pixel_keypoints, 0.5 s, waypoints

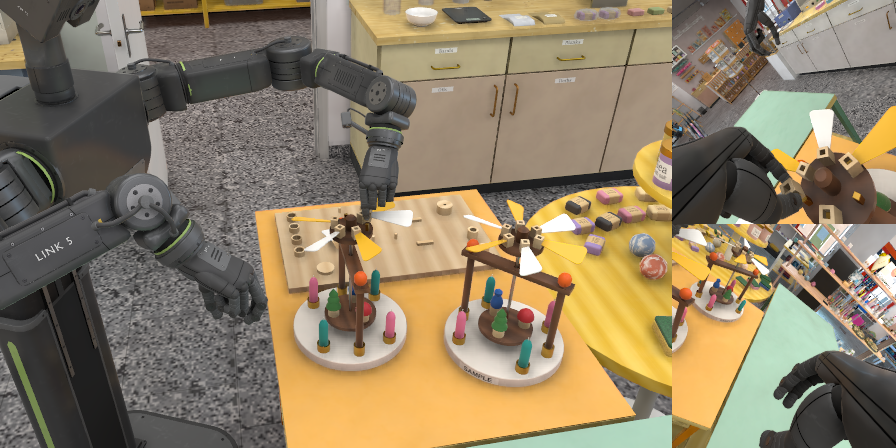R -137 118 860, 0 83 55, 100 5 -8, 30, tips 12 18 104, 20 61 105, 6 60 105, -8 34 55, -18 33 50. L 57 -23 1146, -4 84 53, 21 -52 83, 2, tips 13 -30 104, 13 -51 105, 6 -38 52, -8 -34 48, -18 -34 43. Base. Camera 909, -1 -83 -56

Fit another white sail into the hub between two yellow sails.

R389520500377628500418632500t500500500i500499500m500500500r500500499l501500499 L540398499532480503530488507t502484494i503517493m500500500r500500500l500500500 B500500500
